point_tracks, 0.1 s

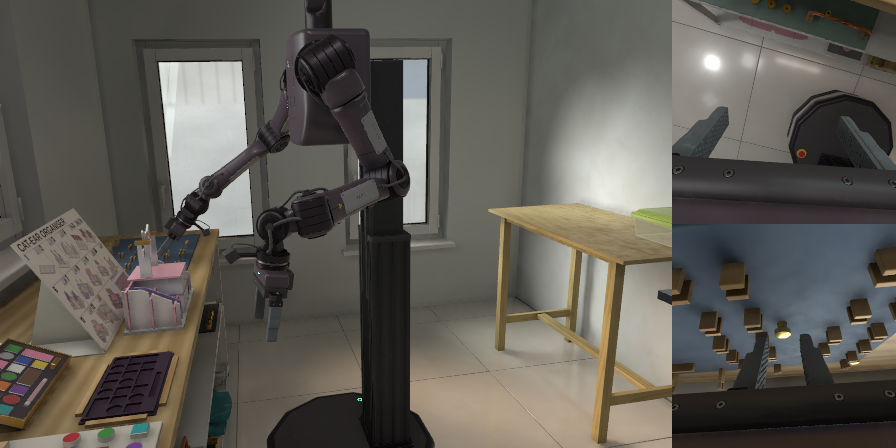R -616 93 1733, -61 79 6, 18 21 -96, 31. L -145 204 1004, -13 98 16, -35 -20 92, 110. Base. Camera 1251, -3 -97 -22
0: (181.3, 222.4, 1.726)
1: (162.4, 247.2, 1.757)
2: (160.1, 251.1, 1.708)
10: (270.5, 266.1, 0.984)
11: (257.6, 311.0, 1.063)
12: (271.5, 335.4, 0.944)
base: (0.000, 0.000, 0.000)

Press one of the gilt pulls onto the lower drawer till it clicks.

0: (180.8, 223.0, 1.726)
1: (161.9, 247.8, 1.757)
2: (159.6, 251.6, 1.708)
10: (270.6, 266.2, 0.984)
11: (257.7, 311.1, 1.063)
12: (271.5, 335.4, 0.944)
